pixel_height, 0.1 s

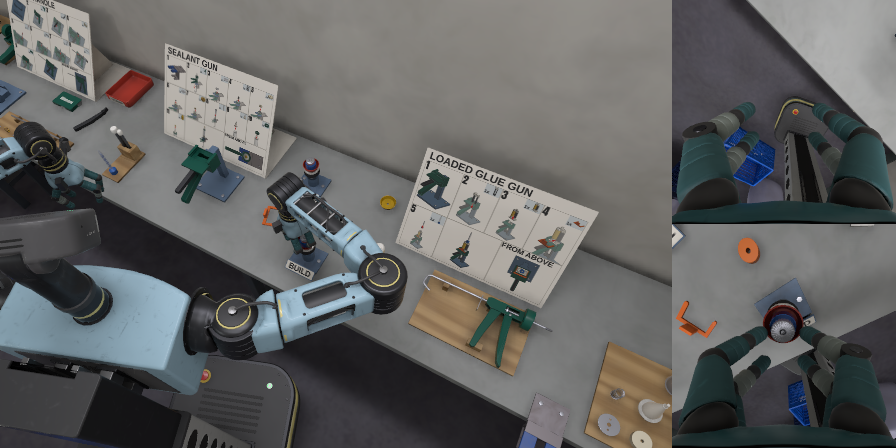R -148 1054 585, 0 100 0, 52 0 -86, 32, tips 19 -25 131, 19 24 131, -19 24 131, -19 -24 131. L -716 989 697, 0 100 0, 98 0 20, 59, tips 19 37 131, 19 -38 131, -19 -37 131, -19 37 131. Base. Camera 1180, -4 86 51, 100 5 0

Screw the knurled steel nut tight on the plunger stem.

R297239126500501500494t500505500i500495500m500495500r500505500 L084195191500500500499t500500500i500500500m500500500r500500500 B500500500
